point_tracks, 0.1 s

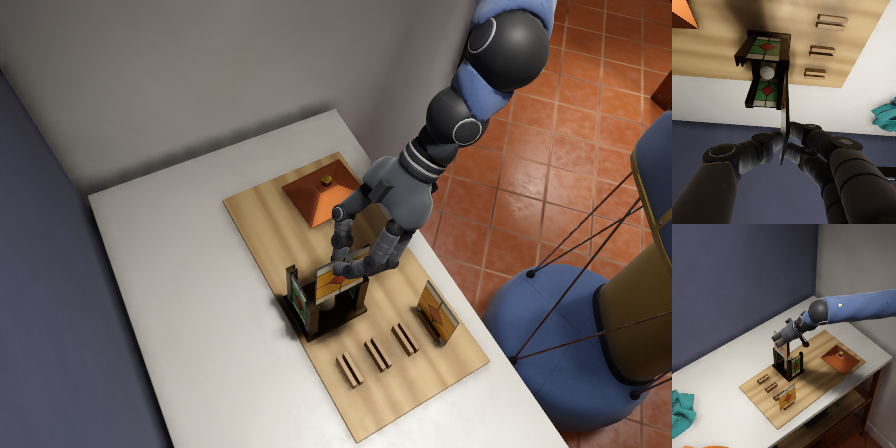R 15 51 789, -51 70 50, 53 71 -45, 0, tips 0 -11 176, 15 10 178, -15 9 178. Base. Camera 960, 5 -52 -85
0: (391.0, 199.5, 0.729)
1: (341.7, 252.6, 0.793)
2: (349.0, 262.6, 0.784)
3: (0.000, -0.011, 0.176)
4: (0.015, 0.010, 0.178)
5: (-0.015, 0.009, 0.178)
base: (0.000, 0.000, 0.000)

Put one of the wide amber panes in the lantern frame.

0: (390.5, 201.2, 0.734)
1: (341.6, 253.9, 0.798)
2: (348.8, 263.9, 0.789)
3: (0.000, 0.004, 0.169)
4: (0.015, -0.001, 0.173)
5: (-0.015, -0.003, 0.173)
